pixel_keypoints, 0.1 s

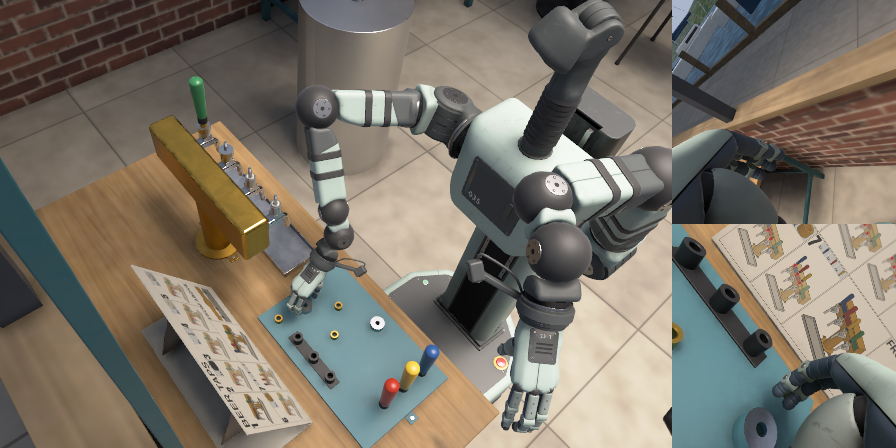R -73 190 1339, -11 62 77, -70 50 -51, 46, tips 12 10 104, 20 69 105, 5 69 105, -9 34 55. L 224 212 722, -7 58 81, 8 -81 59, 81, tips 13 10 103, 18 -89 104, 3 -89 105, -11 -90 102. Base. Camera 1237, 7 -58 -81

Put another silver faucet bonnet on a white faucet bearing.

R472577505479605506457630504t500500500i500500500m500500500r500500500 L703685500 B500500500
